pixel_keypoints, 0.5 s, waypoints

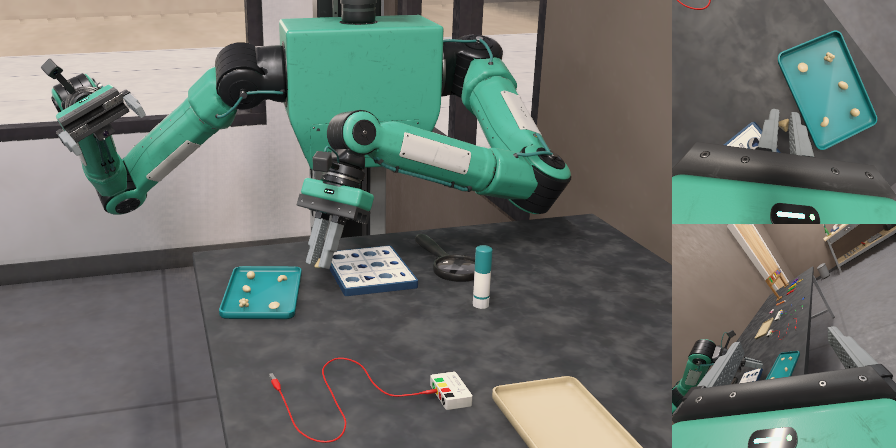R -378 -157 1344, 49 37 -79, -80 54 -24, 110. L -26 56 1290, -27 96 -4, -82 -20 54, 14. Camera 571, -1 -93 -36

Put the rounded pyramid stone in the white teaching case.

R254329500306327500238387500 L531455514507559512522565515
